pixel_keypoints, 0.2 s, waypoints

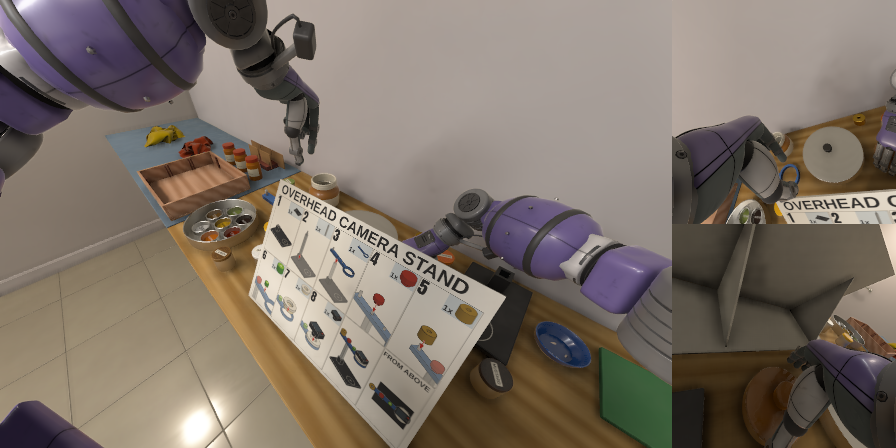R 183 134 561, 0 76 65, -100 4 -4, 96, tips 15 -21 118, 21 115 119, 4 115 120, -12 116 116. L -56 -132 409, 0 76 64, -34 61 -72, 19, tips 15 -23 125, 15 -71 126, 7 -43 74, -10 -40 66. Base. Head 20 40. Camera 1298, 0 -77 -64

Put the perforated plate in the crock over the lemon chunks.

R581536521592583518548586518t500500500i500500500m500500500r500501500 Lt500500500i500500500m500500500r500500500 B500500500
